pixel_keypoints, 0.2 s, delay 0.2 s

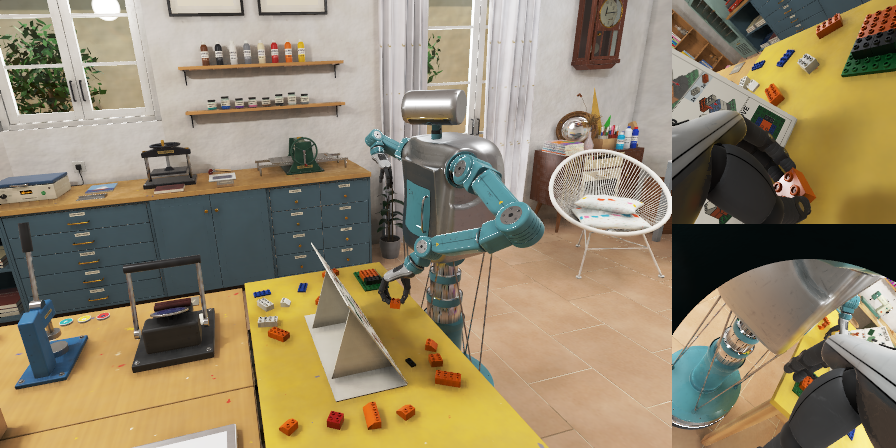R 229 -191 1946, 4 94 32, 26 30 -92, 96, tips 15 -12 123, 21 106 124, 4 106 125. L 195 247 1368, 5 94 33, 95 5 -31, 27, tips 16 -26 124, 21 -67 125, 4 -67 125. Base. Camera 756, -5 -94 -33

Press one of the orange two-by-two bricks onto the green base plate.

Rt500500500i500500500 L552564497557613502547613492t501487497i500509498m500505498
